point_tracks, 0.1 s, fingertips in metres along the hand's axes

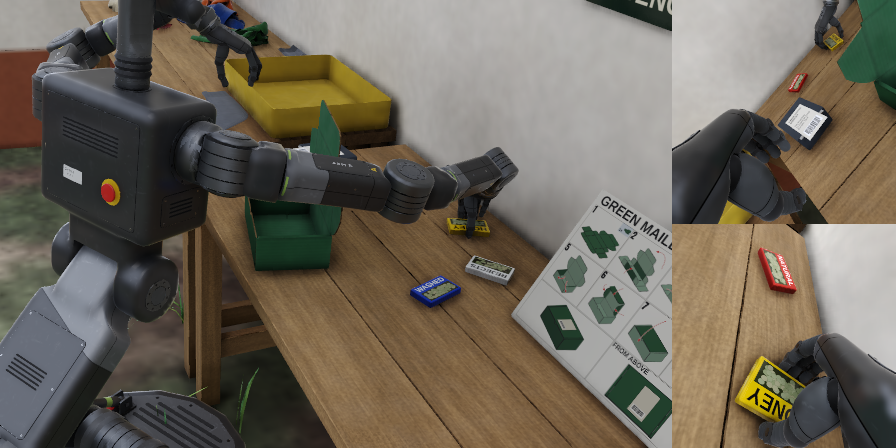R 310 0 1775, -8 87 48, -2 -49 87, 60, tips 15 7 125, 21 82 125, 4 82 125, -12 83 121, -27 83 111. L -238 -348 1813, 1 87 49, -99 6 -8, 46, tips 15 -16 125, 21 -77 125, 4 -77 126, -13 -77 122, -28 -79 109. Base. Camera 851, 9 -87 -49
0: (473.8, 177.5, 1.717)
1: (468.2, 231.3, 1.740)
2: (462.3, 214.9, 1.810)
3 thumb: (0.015, 0.007, 0.125)
4 index: (0.021, 0.082, 0.125)
5 middle: (0.004, 0.082, 0.125)
6 ring: (-0.012, 0.083, 0.121)
7 little: (-0.027, 0.083, 0.111)
10: (233.3, 30.6, 1.754)
11: (223.5, 80.5, 1.810)
12: (250.7, 79.3, 1.816)
13 thumb: (0.015, -0.016, 0.125)
14 index: (0.021, -0.077, 0.125)
15 middle: (0.004, -0.077, 0.126)
16 ring: (-0.013, -0.077, 0.122)
17 little: (-0.028, -0.079, 0.109)
base: (0.000, 0.000, 0.000)

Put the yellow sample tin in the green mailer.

0: (473.9, 177.7, 1.717)
1: (468.1, 230.8, 1.743)
2: (462.7, 215.8, 1.807)
3 thumb: (0.015, 0.009, 0.125)
4 index: (0.021, 0.077, 0.125)
5 middle: (0.004, 0.077, 0.125)
6 ring: (-0.012, 0.078, 0.121)
7 little: (-0.028, 0.090, 0.109)
10: (233.3, 30.6, 1.754)
11: (223.5, 80.5, 1.810)
12: (250.6, 79.3, 1.816)
13 thumb: (0.016, -0.017, 0.124)
16 ring: (-0.013, -0.078, 0.122)
17 little: (-0.028, -0.080, 0.109)
